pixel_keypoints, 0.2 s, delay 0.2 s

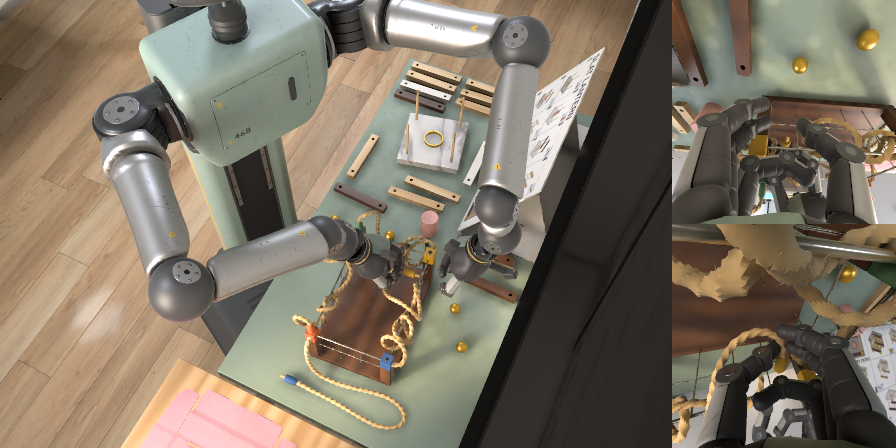R 127 95 1534, 53 28 80, 13 -96 25, 4, tips 0 -12 146, 23 1 142, 0 9 146, -23 -21 97. L 232 109 1492, -26 40 88, -38 80 -47, 27, tips 0 23 145, 23 -25 146, 0 -21 147, -23 22 97. Base. Camera 1442, -6 -52 -85

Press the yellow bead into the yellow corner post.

R538548497565574497567563496t500502499i500500500m500495498r500500501 L633551501604595501611567501t500500500i500500500m500500500r500500501 B500500500
